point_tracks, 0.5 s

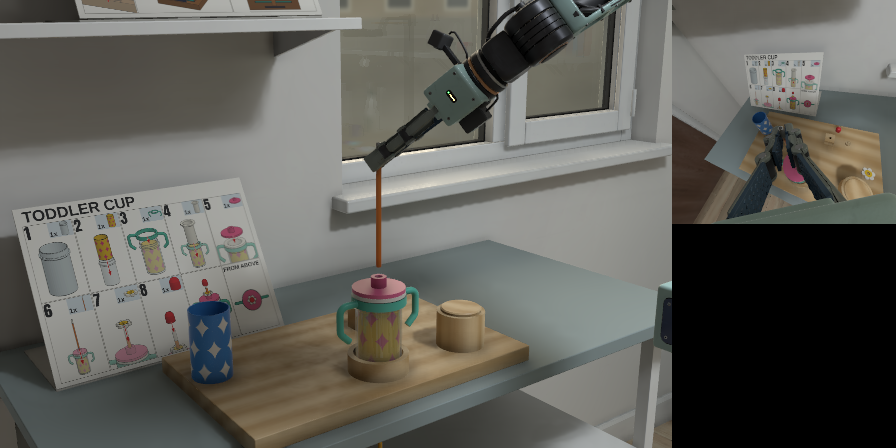R 65 -98 1149, -70 53 48, 42 -24 88, 7. Camera 1362, -2 -97 -25
0: (442.7, 106.1, 1.091)
1: (376.5, 157.2, 1.137)
2: (383.2, 154.2, 1.160)

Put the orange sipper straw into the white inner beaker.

0: (443.3, 122.8, 1.092)
1: (377.2, 173.3, 1.138)
2: (384.0, 169.9, 1.162)
